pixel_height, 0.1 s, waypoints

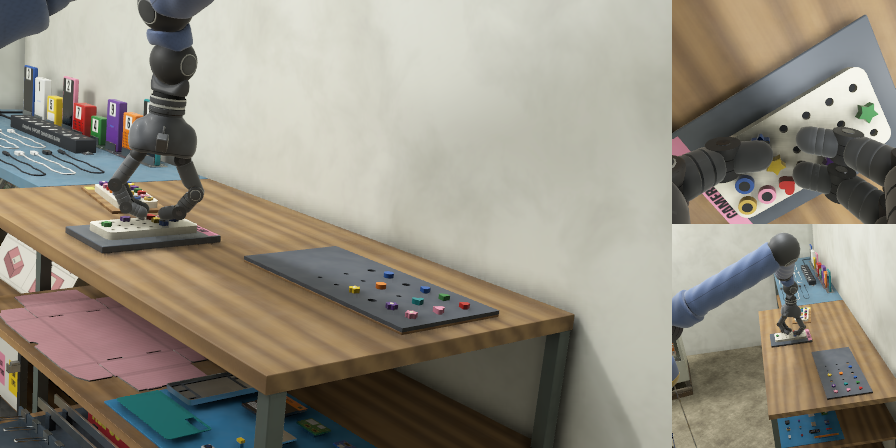R -275 389 1641, -8 100 0, -99 -8 -7, 16, tips 0 -20 159, 15 18 160, -15 18 160. Base. Camera 429, 2 22 97, 100 -9 0

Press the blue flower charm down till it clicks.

R151222030500500499501t500500500i500501501m500499499 B500500500
